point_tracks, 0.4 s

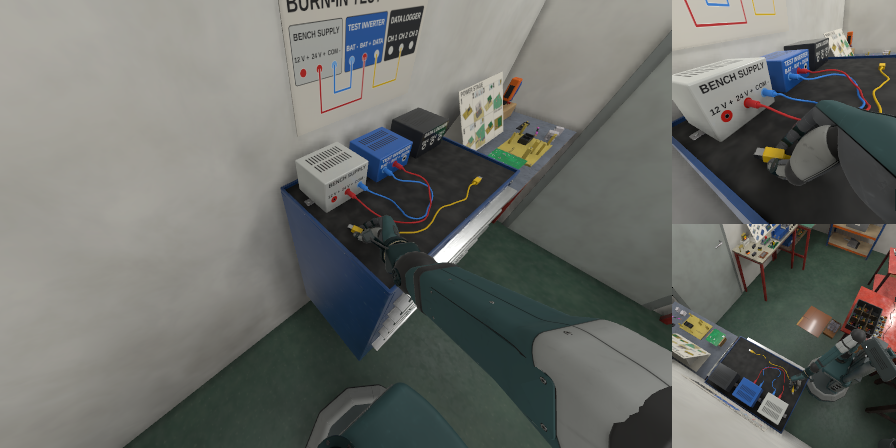R 65 19 595, -62 8 78, 57 -63 53, 4, tips 15 33 123, 16 60 125, 7 45 63. Base. Head 55 50. Camera 1441, 0 -64 -77
0: (397.2, 226.8, 0.502)
1: (356.9, 233.1, 0.589)
2: (361.6, 227.1, 0.602)
3: (0.015, 0.033, 0.123)
4: (0.016, 0.060, 0.125)
5: (0.007, 0.045, 0.063)
base: (0.000, 0.000, 0.000)
head: (0.960, 0.871)

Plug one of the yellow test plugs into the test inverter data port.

0: (395.8, 231.8, 0.510)
1: (354.7, 231.4, 0.594)
2: (358.8, 226.7, 0.604)
3: (0.016, 0.039, 0.122)
4: (0.017, 0.054, 0.123)
head: (0.958, 0.871)
